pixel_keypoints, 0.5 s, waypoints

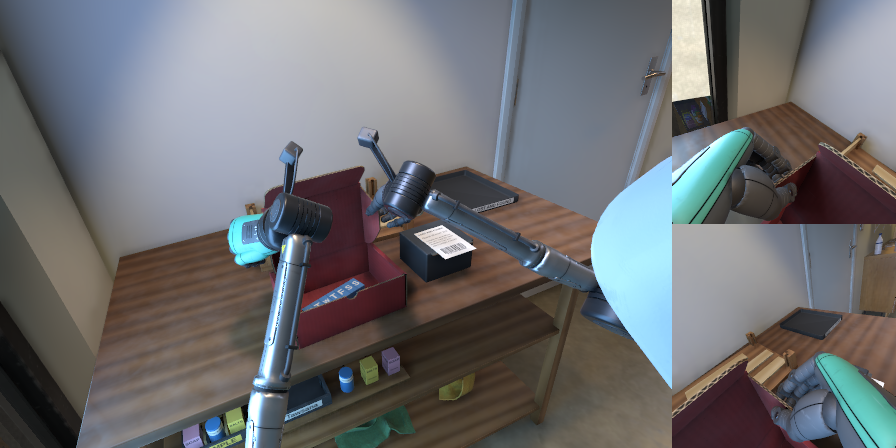R 75 -28 728, -47 38 80, 70 -40 60, 0, tips 16 39 124, 21 55 126, 4 53 124, -12 57 121, -27 51 109. L -127 26 669, 11 22 97, 99 -5 -10, 0, tips 16 -38 123, 21 -54 126, 4 -52 124, -12 -55 122, -27 -51 109. Base. Camera 507, -10 -87 -48

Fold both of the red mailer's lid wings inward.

R567438496526482498534477498t500505498i500493498m500501501r499501500l500500500 L418493511444515510431517509t499495498i499508498m500500499r500501500l500500500 B500500500
